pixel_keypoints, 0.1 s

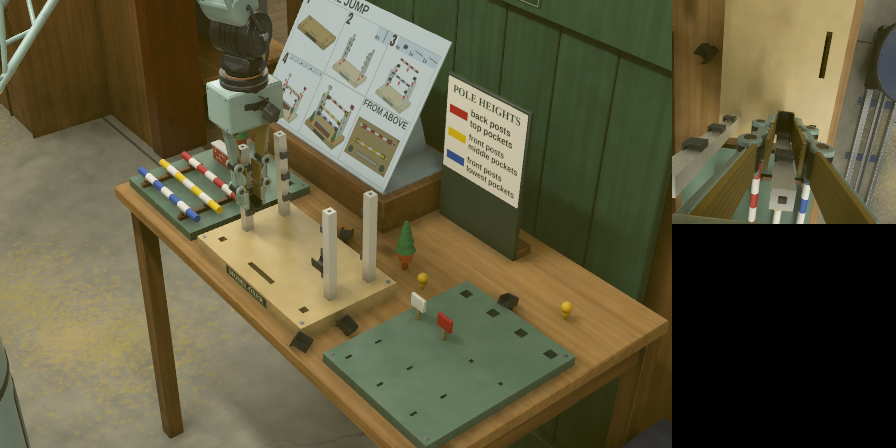R -167 -60 1929, 0 83 55, -80 33 -50, 23. Camera 1938, -1 -83 -56

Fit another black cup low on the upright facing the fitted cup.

R411375501418453498410457504
